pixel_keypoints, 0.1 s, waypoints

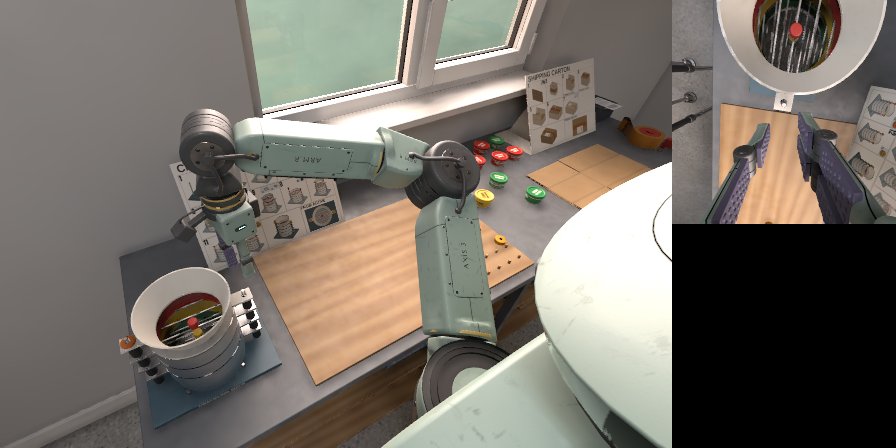R -170 70 622, 0 72 69, -62 -55 56, 29. Base. Camera 736, 0 -73 -69

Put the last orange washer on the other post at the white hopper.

R427474555444557548430534546 B500500500
